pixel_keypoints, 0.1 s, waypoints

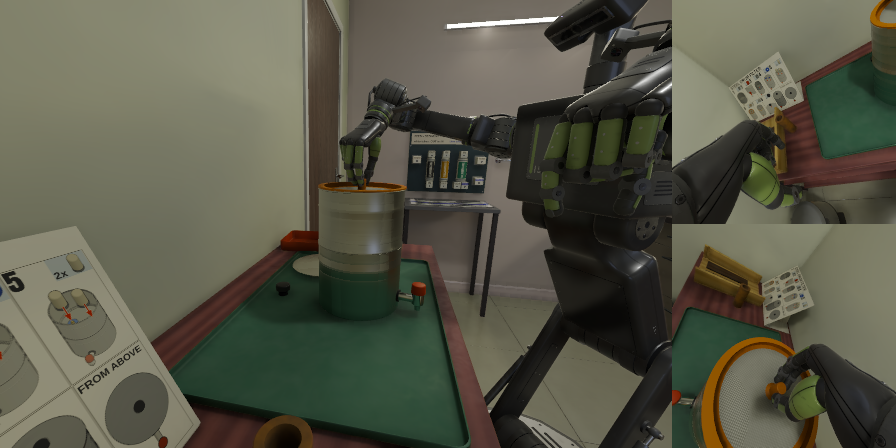R 58 -101 681, -6 97 23, -69 13 -72, 11, tips 16 32 124, 24 59 125, 6 57 126, -10 43 55, -22 42 50. L 249 -21 293, -1 97 23, 99 -1 11, 40, tips 15 -9 124, 14 -85 126, 6 -43 74, -10 -40 66, -21 -39 60. Base. Camera 359, 1 -97 -23

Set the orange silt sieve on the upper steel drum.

R529350500531432509518432491t499490500i500512500m500515499r500499502l501499501 L780266499777466498726466500t501500500i500500500m500500500r500499500l501500499 B500500500
